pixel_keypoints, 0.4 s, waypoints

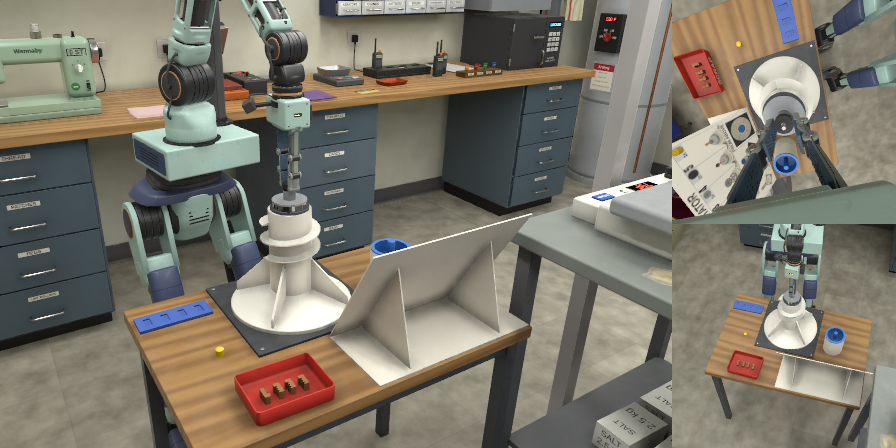R -103 -100 1284, -1 92 40, -50 -35 79, 29. Base. Camera 737, 1 -92 -40

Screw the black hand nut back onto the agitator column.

R451352500454433508452429492 B500500500
